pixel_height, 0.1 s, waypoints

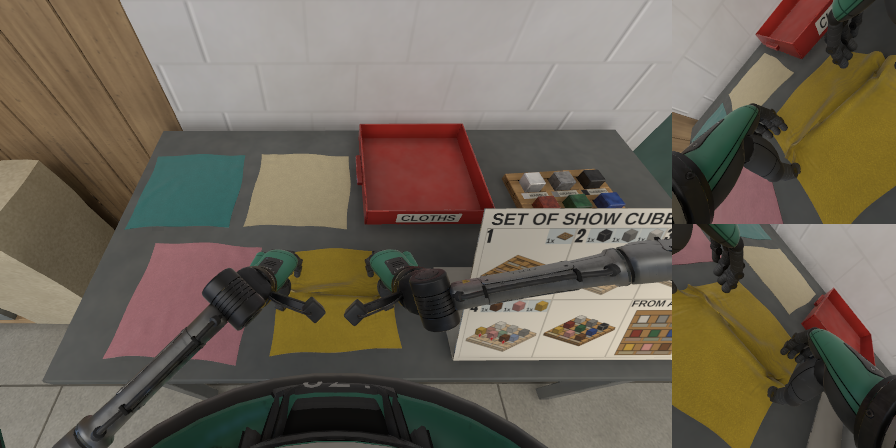R 86 581 255, 0 100 2, -27 -2 96, 57, tips 15 11 124, 21 83 125, 4 84 125, -12 83 122, -27 87 110. L -94 582 255, -1 100 1, -24 1 -97, 57, tips 15 -11 125, 21 -83 126, 4 -84 125, -12 -84 122, -28 -86 109. Base. Head 0 54. Camera 620, 0 82 58, 100 0 0

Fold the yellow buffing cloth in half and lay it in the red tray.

R378288035500500500495t500501500i500498500m500497500r500499500l500501500 L289288036500500500495t500498500i500502500m500503500r500503500l500503500 B500500500 E499500
